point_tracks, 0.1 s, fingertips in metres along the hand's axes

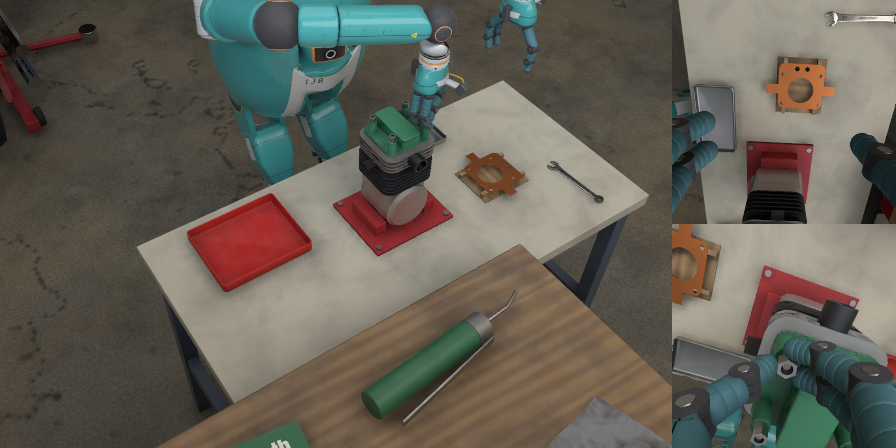R 193 -223 1631, 0 66 75, -58 62 -54, 6, tips 0 -13 146, 12 8 147, -12 12 147. L 387 -379 1714, 0 67 74, 55 62 -56, 95, tips 0 56 145, 12 -56 147, -12 -56 147. Base. Camera 1374, -1 -66 -75
0: (431.4, 71.9, 1.540)
1: (429.5, 114.4, 1.638)
2: (423.2, 121.0, 1.624)
3 thumb: (0.000, -0.013, 0.146)
4 index: (0.012, 0.008, 0.147)
5 middle: (-0.012, 0.012, 0.147)
10: (518.5, 4.9, 1.624)
11: (527.0, 65.5, 1.682)
12: (492.0, 39.8, 1.746)
13 thumb: (0.000, 0.056, 0.145)
14 index: (0.012, -0.056, 0.147)
15 middle: (-0.012, -0.056, 0.147)
base: (0.000, 0.000, 0.000)

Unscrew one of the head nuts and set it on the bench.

0: (430.8, 72.0, 1.540)
1: (426.0, 114.7, 1.637)
2: (425.3, 120.9, 1.624)
3 thumb: (0.000, -0.003, 0.142)
4 index: (0.012, 0.002, 0.144)
5 middle: (-0.012, 0.003, 0.144)
10: (518.5, 5.0, 1.624)
11: (526.9, 65.5, 1.682)
12: (492.0, 39.8, 1.746)
13 thumb: (0.000, 0.057, 0.145)
14 index: (0.012, -0.055, 0.146)
15 middle: (-0.012, -0.055, 0.146)
